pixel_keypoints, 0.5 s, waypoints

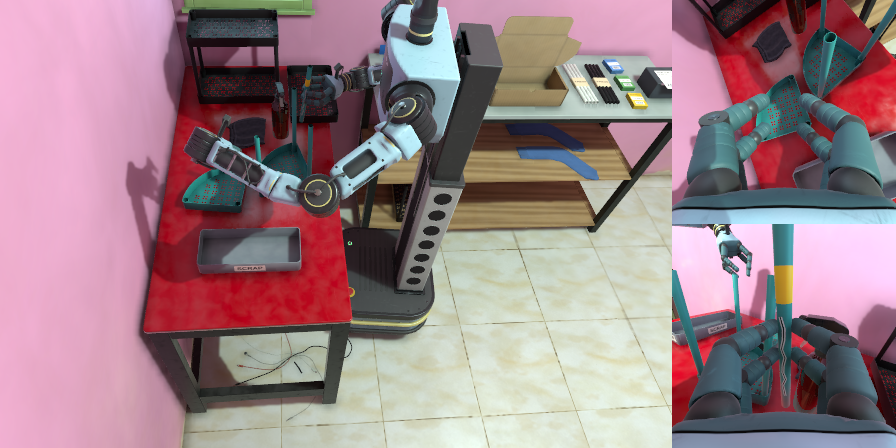R -98 -433 1650, -83 38 -41, -54 -76 37, 8, tips 18 -11 130, 19 13 130, -19 13 130, -19 -11 130. L -316 -206 1382, 0 -9 100, 89 46 4, 29, tips 19 23 131, 19 -23 131, -19 -23 131, -19 23 131. Base. Camera 1266, 6 -61 -79

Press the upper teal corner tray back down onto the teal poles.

R499292500471309501469303499t500527483i501458465m501459468r501540466 L379416561396445550381428557t500500500i500500500m500500500r500500500 B500500500
